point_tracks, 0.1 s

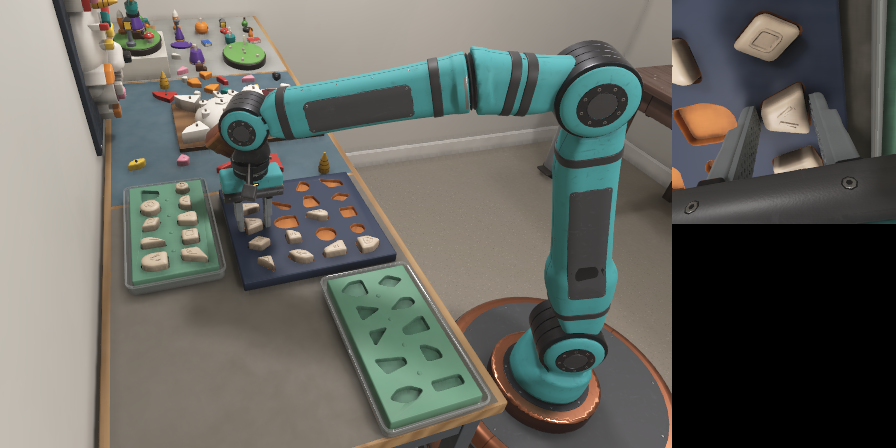R -164 -4 993, -6 77 63, -94 17 -29, 41. Base. Camera 673, 6 -77 -64
0: (249.8, 170.7, 0.916)
1: (268.1, 218.4, 1.001)
2: (237.8, 223.6, 0.984)
base: (0.000, 0.000, 0.000)

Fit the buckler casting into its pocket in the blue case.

0: (249.0, 159.8, 0.902)
1: (267.2, 209.3, 0.987)
2: (236.4, 214.1, 0.969)
